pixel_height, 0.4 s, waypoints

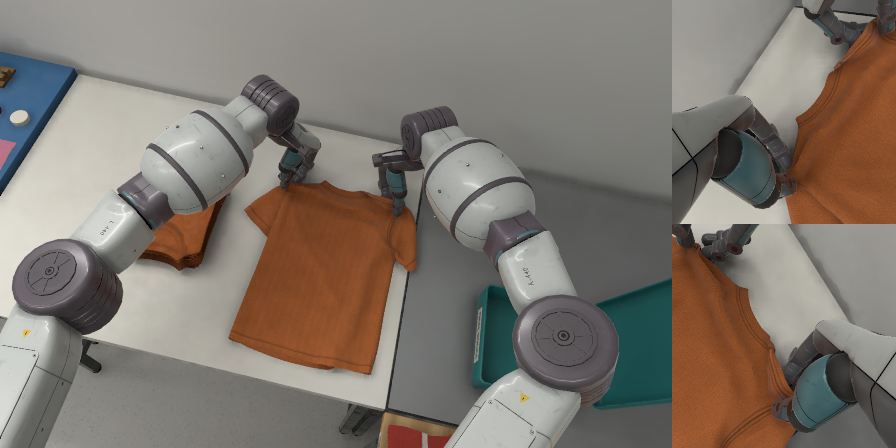R 199 954 569, 13 88 -45, -23 47 85, 6, tips 21 45 153, 30 72 154, 6 72 154. L -36 952 626, -24 93 -28, -61 -37 -70, 8, tips 22 -44 153, 29 -72 154, 6 -73 155. Base. Camera 986, 6 88 47, 100 -7 0

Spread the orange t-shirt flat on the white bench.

R393202035502500501512t500492501i500507501m500507500 L290176038501500499511t500507500i500494501m500494500
